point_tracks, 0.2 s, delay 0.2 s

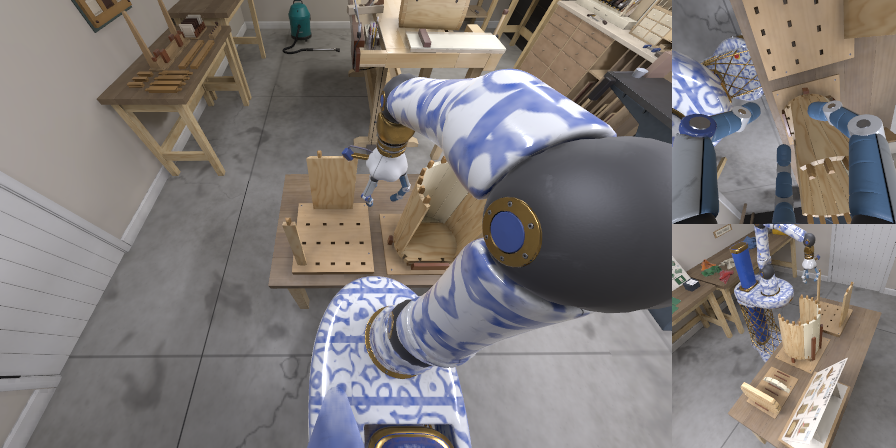R 115 -80 593, 1 52 85, 70 -61 36, 58, tips 0 -37 147, 32 19 147, -32 19 147. Base. Head 0 58. Camera 861, 0 -53 -85
0: (386.9, 158.2, 0.490)
1: (368.8, 201.4, 0.579)
2: (387.5, 184.8, 0.607)
3: (0.000, -0.037, 0.147)
4: (0.032, 0.019, 0.147)
5: (-0.032, 0.019, 0.147)
base: (0.000, 0.000, 0.000)
head: (0.001, 1.013)

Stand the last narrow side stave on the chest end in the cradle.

0: (331.5, 162.8, 0.490)
1: (326.0, 208.4, 0.573)
2: (337.8, 186.9, 0.611)
